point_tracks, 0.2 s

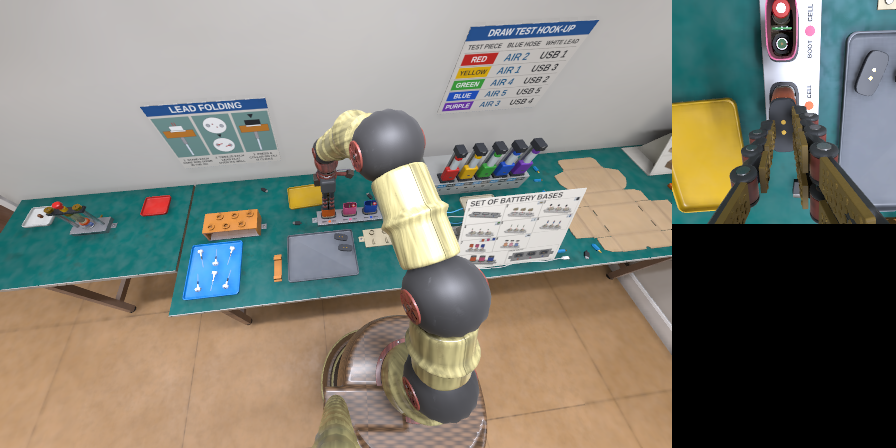R -32 -85 1007, -1 51 86, 14 85 -50, 16. Base. Camera 930, 0 -51 -86
0: (326.2, 182.6, 0.904)
1: (326.4, 198.3, 1.016)
2: (327.5, 205.6, 0.998)
base: (0.000, 0.000, 0.000)

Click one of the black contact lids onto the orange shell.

0: (326.3, 183.5, 0.908)
1: (326.5, 199.0, 1.021)
2: (327.5, 206.3, 1.003)
